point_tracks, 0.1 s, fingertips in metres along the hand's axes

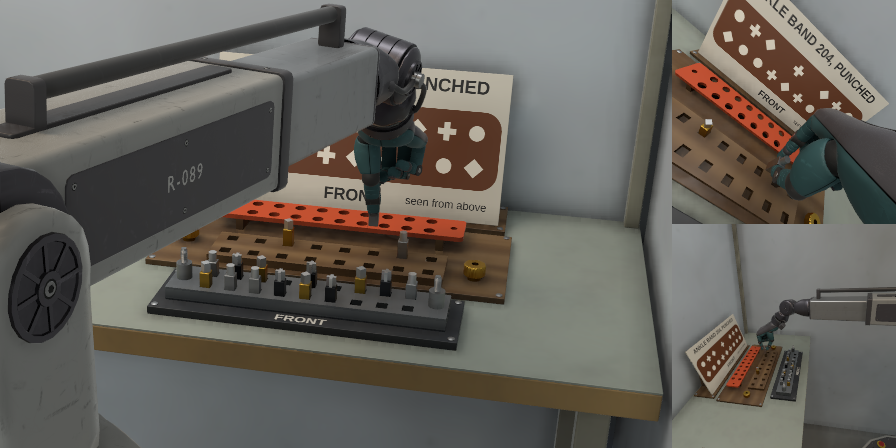R 47 -26 1348, -3 91 41, 19 -40 90, 0, tips 15 40 121, 16 62 122, 6 33 78, -8 29 69, -16 31 59. Base. Camera 604, 3 -91 -41
0: (378.1, 105.7, 1.299)
1: (372.7, 204.2, 1.339)
2: (375.3, 197.9, 1.357)
3 thumb: (0.015, 0.040, 0.121)
4 index: (0.016, 0.062, 0.122)
5 middle: (0.006, 0.033, 0.078)
6 ring: (-0.008, 0.029, 0.069)
7 little: (-0.016, 0.031, 0.059)
base: (0.000, 0.000, 0.000)

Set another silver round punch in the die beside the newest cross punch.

0: (374.4, 101.1, 1.257)
1: (368.7, 202.6, 1.298)
2: (371.5, 196.0, 1.316)
3 thumb: (0.017, 0.052, 0.117)
4 index: (0.018, 0.051, 0.119)
5 middle: (0.006, 0.032, 0.074)
6 ring: (-0.008, 0.028, 0.065)
7 little: (-0.016, 0.031, 0.058)
